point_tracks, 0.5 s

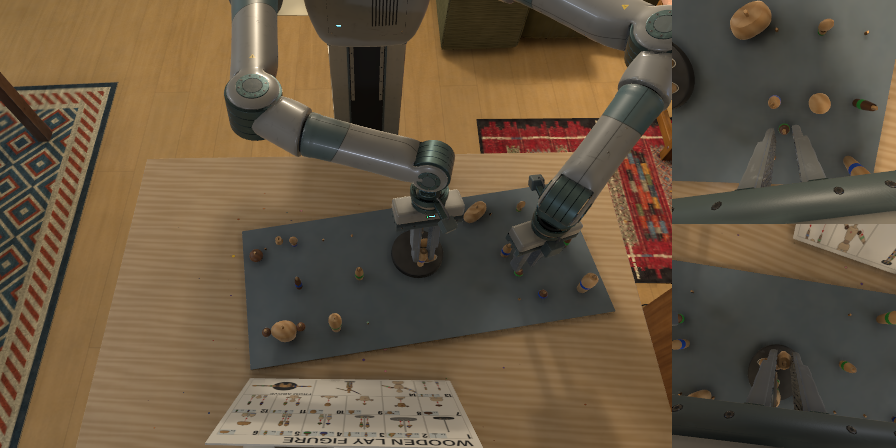R 184 63 1067, 7 63 77, -99 14 -2, 20. L 410 83 1099, 5 48 88, 95 -30 11, 26. Base. Camera 1089, -6 -48 -88
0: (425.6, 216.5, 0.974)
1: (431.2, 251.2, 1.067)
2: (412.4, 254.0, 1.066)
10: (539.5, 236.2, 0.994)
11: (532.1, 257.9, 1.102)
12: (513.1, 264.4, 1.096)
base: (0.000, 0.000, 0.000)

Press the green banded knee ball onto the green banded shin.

0: (425.0, 205.7, 0.995)
1: (425.9, 241.0, 1.088)
2: (416.8, 242.4, 1.088)
10: (539.4, 236.5, 0.994)
11: (532.1, 258.4, 1.102)
12: (513.2, 264.9, 1.097)
